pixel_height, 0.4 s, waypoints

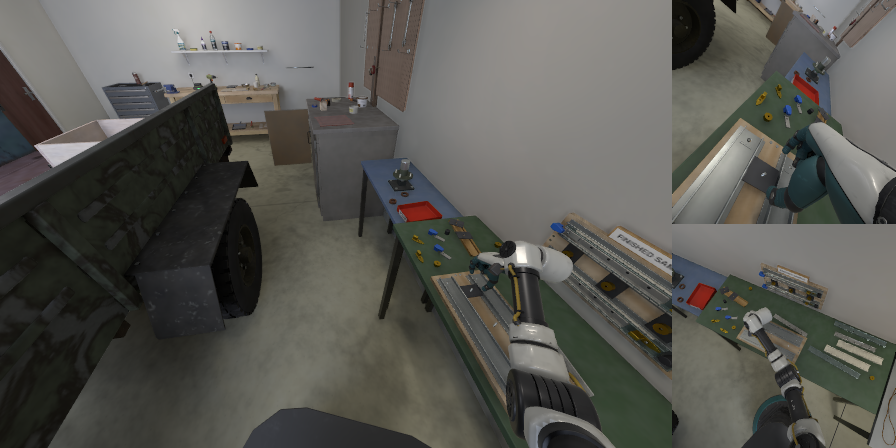R 465 608 450, 0 100 0, -13 0 99, 34, tips 15 13 125, 15 81 125, 6 44 75, -10 40 66, -21 39 59. Base. Camera 698, 0 64 77, 100 0 0

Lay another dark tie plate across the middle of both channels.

R477277090500499500501t500500500i500500500m500500500r500500500l500500500 B534508493
